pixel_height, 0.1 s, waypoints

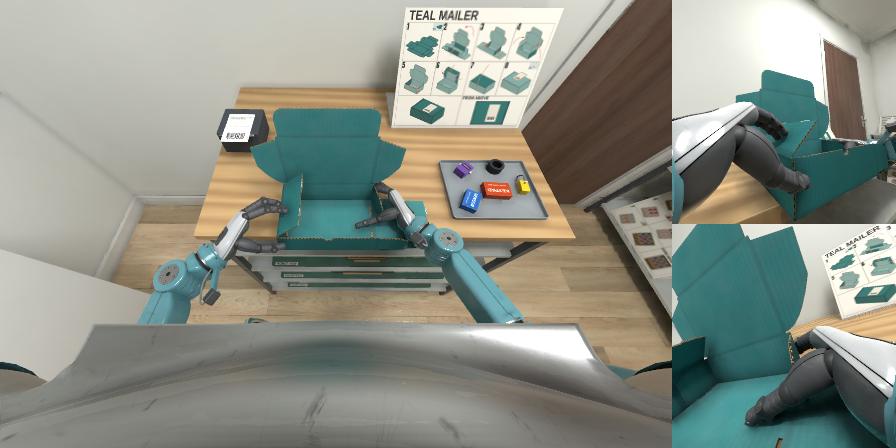R 70 530 341, -92 34 18, 10 -24 97, 96, tips 24 -12 123, 21 99 126, 4 106 125. L -124 474 244, 87 42 27, -9 66 -74, 69, tips 16 -4 125, 21 -85 126, 5 -89 125. Base. Head 0 62. Camera 549, 0 88 47, 100 0 0

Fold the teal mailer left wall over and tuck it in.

R360207008503499500499t478489493i500498500m500500500 L281226073500500499485t499497500i500498500m499503501 B500499500 E499500
